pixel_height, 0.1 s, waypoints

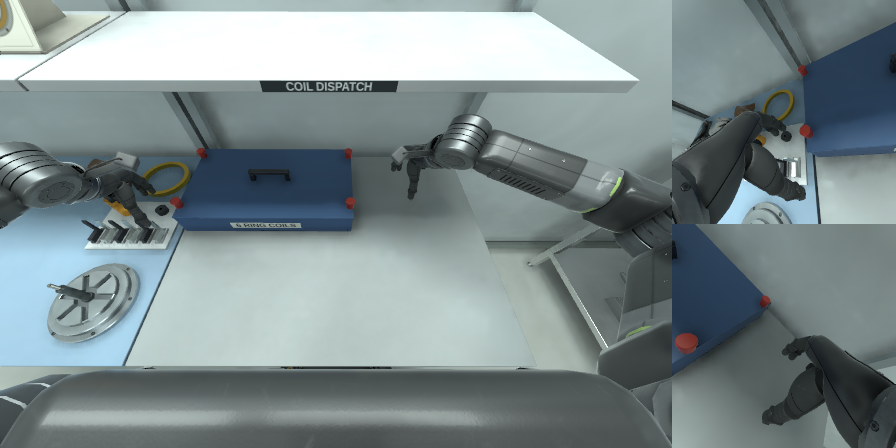R 183 440 432, 0 100 1, -20 -1 98, 90, tips 15 -6 124, 24 99 125, 7 99 125, -10 40 66, -22 39 60. L -454 423 333, 2 100 0, 41 -1 -91, 90, tips 14 6 124, 24 -99 126, 6 -99 125, -10 -40 66, -22 -39 60. Base. Head 0 54. Camera 574, 0 83 55, 100 0 0

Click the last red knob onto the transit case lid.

R414186135499503500501t500500500i500500500m500500499r500500500l501500499 L141206154500499501499t500500500i500500500m500500500r500500500l500500500 B500500500 E496499
